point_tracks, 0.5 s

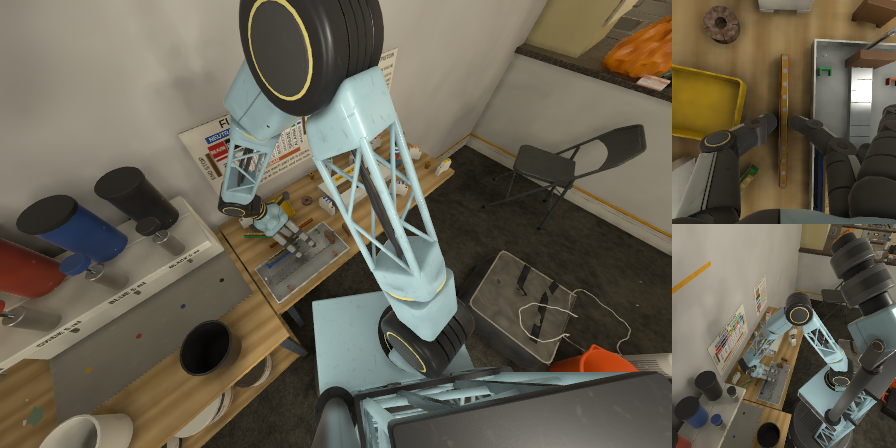R -176 19 853, 35 32 88, 62 62 -47, 16, tips 0 -22 175, 30 124 157, 0 17 177, -30 120 161. Camera 756, 0 -55 -83
0: (269.8, 217.0, 0.748)
1: (286.4, 225.0, 0.862)
2: (291.3, 230.9, 0.845)
3: (0.000, -0.022, 0.175)
4: (0.030, 0.124, 0.157)
5: (0.000, 0.017, 0.177)
6: (-0.030, 0.120, 0.161)

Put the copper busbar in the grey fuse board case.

0: (269.9, 217.2, 0.749)
1: (286.3, 224.9, 0.863)
2: (291.5, 231.2, 0.846)
4: (0.030, 0.125, 0.156)
5: (0.000, 0.020, 0.178)
6: (-0.030, 0.123, 0.158)
